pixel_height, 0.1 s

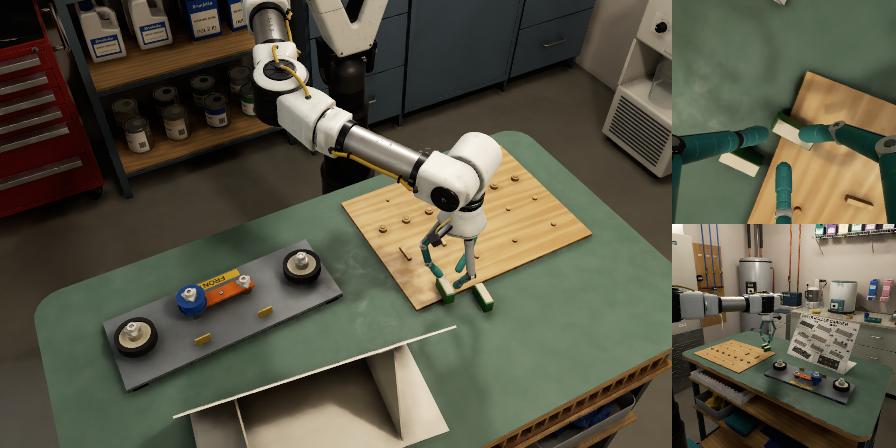R 203 982 780, 0 100 0, -29 0 96, 32, tips 0 -22 199, 19 11 200, -20 11 199. Base. Camera 1066, -2 73 68, 100 2 0

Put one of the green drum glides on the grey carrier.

R451274083500500500501t500500500i501501499m501500500 B500500500
